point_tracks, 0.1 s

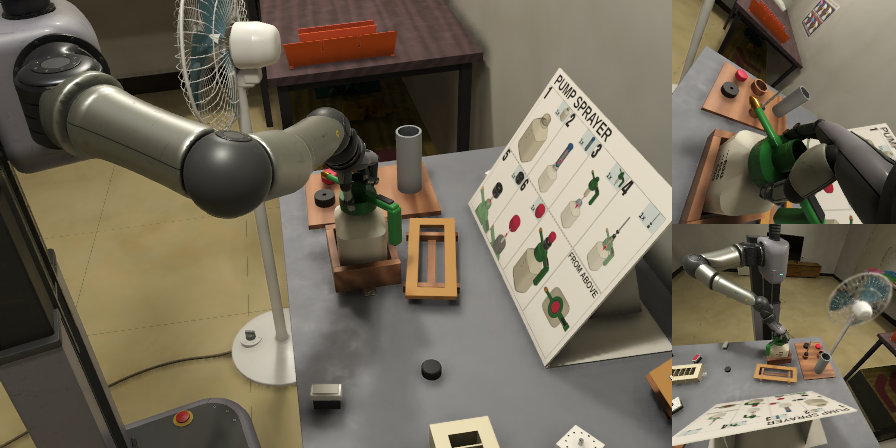R 36 -47 1162, 9 80 60, 48 -56 68, 55, tips 7 7 104, 21 75 106, 7 75 105, -8 36 47. Base. Camera 796, -8 -81 -59
0: (351.6, 132.1, 1.090)
1: (346.2, 206.9, 1.136)
2: (366.7, 183.1, 1.187)
3: (0.007, 0.007, 0.104)
4: (0.021, 0.075, 0.106)
5: (0.007, 0.075, 0.105)
6: (-0.008, 0.036, 0.047)
base: (0.000, 0.000, 0.000)

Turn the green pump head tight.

0: (354.4, 134.1, 1.091)
1: (350.8, 206.4, 1.141)
2: (366.5, 187.8, 1.183)
3: (0.026, 0.051, 0.089)
4: (0.017, 0.054, 0.104)
5: (0.004, 0.052, 0.100)
